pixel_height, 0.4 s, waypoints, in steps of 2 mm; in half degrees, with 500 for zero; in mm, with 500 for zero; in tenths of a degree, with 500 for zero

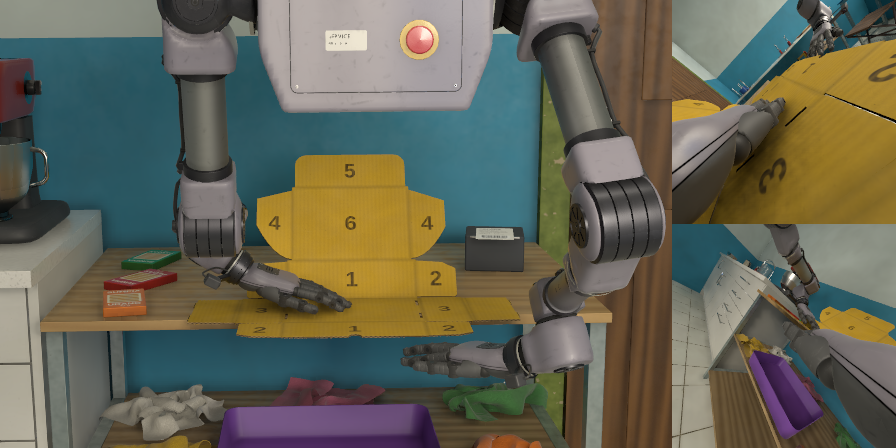R 170 570 1524, -36 89 29, -69 -46 56, 27, tips 55 104 74, 30 138 103, 5 153 102, -20 145 97, -44 122 86. L -83 530 1787, 26 96 8, -96 26 7, 32, tips 55 -104 74, 31 -145 93, 5 -156 99, -20 -145 97, -44 -122 85. Base. Camera 1309, 0 18 98, 100 1 0

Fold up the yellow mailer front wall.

R433373387497499496501t500500500i500505494m500500500r500499500l500500499 L289335386500500506485t500500500i499509511m500513513r500502503l500500500 B500500500
